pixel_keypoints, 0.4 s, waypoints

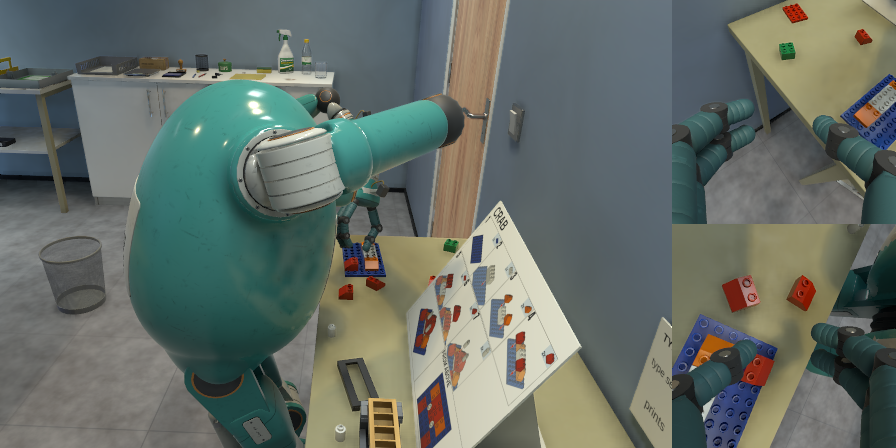R 46 43 1171, -14 98 -11, -79 -18 -58, 42, tips 0 -30 145, 12 29 146, -12 29 147. L 113 -158 1406, 59 79 -16, -63 33 -71, 45, tips 0 31 146, 12 -31 146, -12 -30 147. Base. Camera 1422, 2 -90 -43

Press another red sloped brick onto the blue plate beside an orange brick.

R530451498532533493507522498t500500500i500500500m500500500 L514361500t500500500i500500500m500500500 B500500500
